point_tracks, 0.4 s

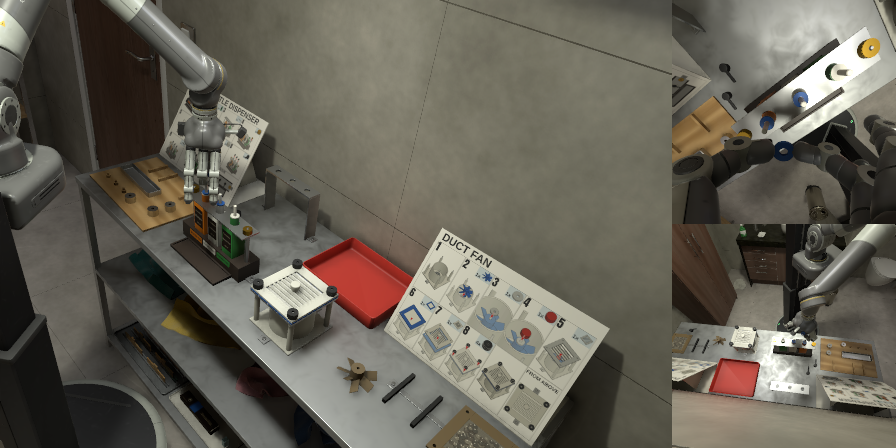R -345 -124 1395, -14 81 58, 9 59 -80, 18, tips 0 -22 158, 30 99 174, 0 19 160, -30 100 174. Base. Camera 978, 13 -81 -57
0: (204.0, 135.3, 1.325)
1: (205.0, 172.6, 1.410)
2: (203.5, 180.0, 1.379)
3: (0.000, -0.022, 0.158)
4: (0.030, 0.099, 0.174)
5: (0.000, 0.019, 0.160)
6: (-0.030, 0.100, 0.174)
base: (0.000, 0.000, 0.000)

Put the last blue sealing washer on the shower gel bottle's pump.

0: (230.2, 154.1, 1.294)
1: (229.6, 192.6, 1.373)
2: (229.0, 197.6, 1.354)
3: (0.000, -0.020, 0.157)
4: (0.030, 0.100, 0.173)
5: (0.000, 0.015, 0.158)
